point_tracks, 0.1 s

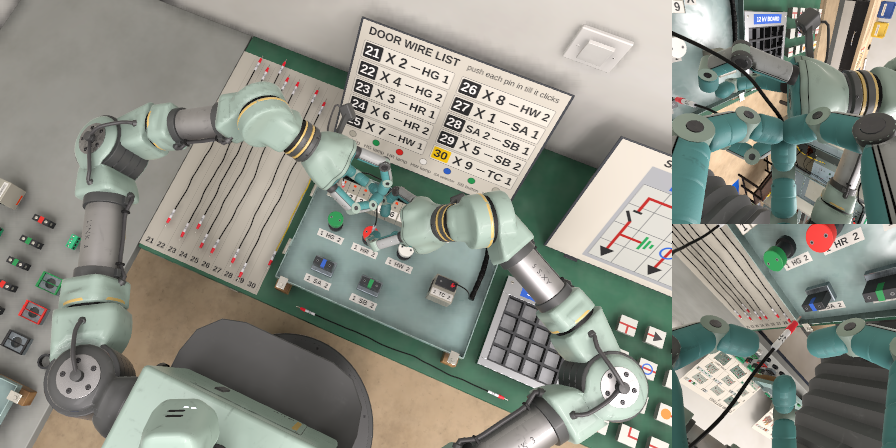R 85 8 1004, -57 6 82, 1 100 -6, 37, tips 0 -27 132, 22 13 132, -22 13 132. L 76 -49 908, 78 47 42, 63 -53 -57, 0, tips 0 6 133, 6 -4 134, -7 -4 134. Base. Camera 1196, 0 -27 -96
0: (428.8, 223.5, 0.906)
1: (381.4, 211.9, 1.006)
2: (381.9, 243.1, 1.002)
3: (0.000, -0.027, 0.132)
4: (0.022, 0.013, 0.132)
5: (-0.022, 0.013, 0.132)
10: (324.0, 155.3, 0.858)
11: (385.6, 189.9, 0.903)
12: (377.4, 196.7, 0.914)
13: (0.000, 0.006, 0.133)
14: (0.006, -0.004, 0.134)
15: (-0.007, -0.004, 0.134)
base: (0.000, 0.000, 0.000)

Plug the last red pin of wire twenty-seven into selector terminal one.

0: (419.7, 221.8, 0.925)
1: (373.5, 216.2, 1.024)
2: (373.9, 238.1, 1.021)
3: (0.000, -0.023, 0.130)
4: (0.016, 0.009, 0.129)
5: (-0.016, 0.009, 0.129)
10: (324.0, 155.2, 0.858)
11: (385.6, 189.9, 0.903)
12: (377.4, 196.7, 0.914)
13: (0.000, 0.002, 0.130)
14: (0.000, 0.000, 0.129)
15: (0.000, 0.000, 0.129)
